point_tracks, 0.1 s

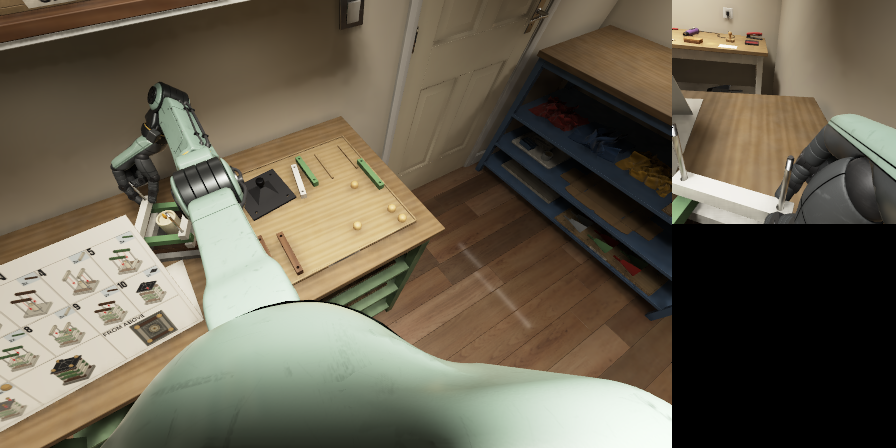R -508 -70 750, 3 87 49, -100 6 -6, 2, tips 21 44 148, 21 75 150, 8 55 76, -14 52 68. Base. Camera 700, 0 -55 -83
0: (127.9, 152.1, 0.691)
1: (149.7, 196.4, 0.750)
2: (141.1, 196.9, 0.749)
3: (0.021, 0.044, 0.148)
4: (0.021, 0.075, 0.150)
5: (0.008, 0.055, 0.076)
6: (-0.014, 0.052, 0.068)
base: (0.000, 0.000, 0.000)

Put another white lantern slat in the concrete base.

0: (130.2, 155.3, 0.698)
1: (151.2, 198.9, 0.759)
2: (143.5, 199.3, 0.757)
3: (0.023, 0.057, 0.144)
4: (0.024, 0.060, 0.145)
5: (0.008, 0.054, 0.076)
